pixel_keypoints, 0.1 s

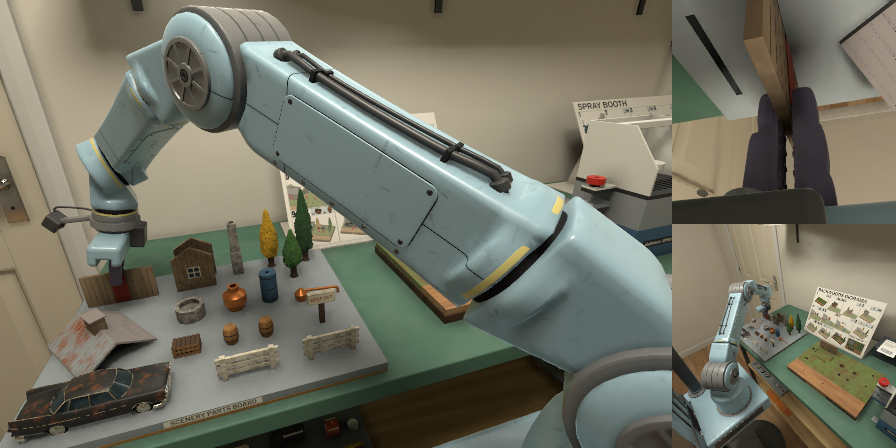R -370 86 608, -17 93 32, 30 36 -88, 5. Base. Camera 370, -3 -92 -39

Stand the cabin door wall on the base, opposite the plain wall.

R278458488281556485278565492
